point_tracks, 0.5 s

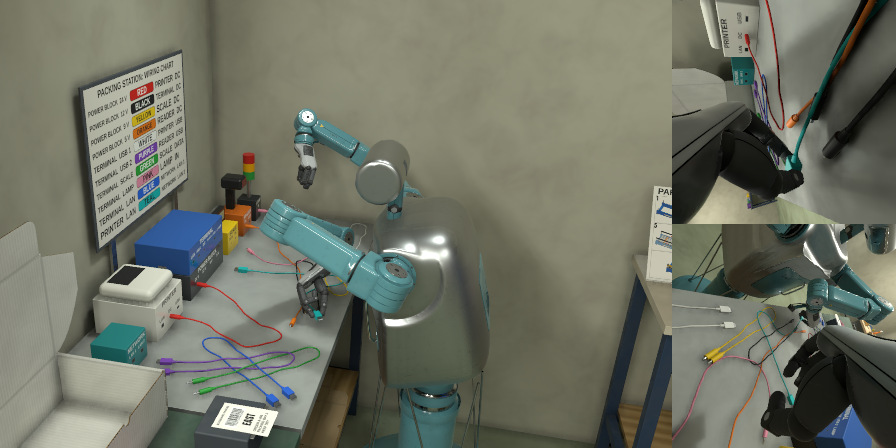R -111 -119 2230, -29 91 31, 31 40 -86, 12, tips 18 28 107, 17 66 108, 7 44 74. L -53 235 1827, 21 92 -32, 94 -10 33, 5, tips 15 -31 124, 16 -59 126, 7 -44 67. Base. Camera 974, 4 -92 -40
0: (311.2, 151.9, 2.193)
1: (299.5, 184.7, 2.244)
2: (302.2, 188.2, 2.216)
3: (0.018, 0.028, 0.107)
4: (0.017, 0.066, 0.108)
5: (0.007, 0.044, 0.074)
10: (306.3, 268.7, 1.865)
11: (319.6, 310.5, 1.831)
12: (310.8, 311.9, 1.822)
13: (0.015, -0.031, 0.124)
14: (0.016, -0.059, 0.126)
15: (0.007, -0.044, 0.067)
base: (0.000, 0.000, 0.000)

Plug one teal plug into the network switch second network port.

0: (311.1, 151.9, 2.193)
1: (299.5, 184.7, 2.244)
2: (302.2, 188.2, 2.216)
4: (0.017, 0.067, 0.107)
10: (306.2, 266.9, 1.863)
11: (318.8, 308.8, 1.828)
12: (311.7, 309.9, 1.821)
13: (0.016, -0.038, 0.122)
14: (0.017, -0.053, 0.124)
15: (0.007, -0.044, 0.066)
